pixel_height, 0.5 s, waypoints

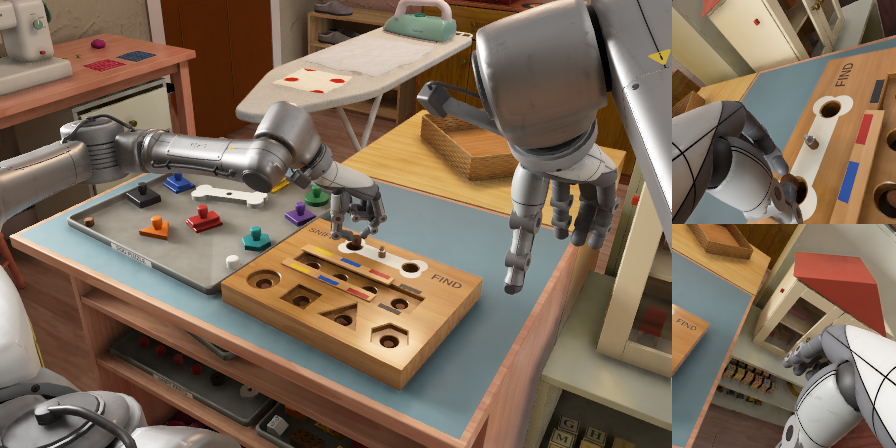R 204 320 501, 0 100 0, 71 0 70, 104, tips 9 -10 133, 25 112 135, 7 113 135, -11 113 131. L 42 550 905, 5 100 1, -97 5 -25, 3, tips 17 -37 122, 19 -63 123, 7 -47 74, -11 -45 65. Camera 611, 0 50 87, 100 -1 0

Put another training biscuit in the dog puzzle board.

R540251291500500500500 L355238055500500500498t500497499i500503499m500500500r500501501
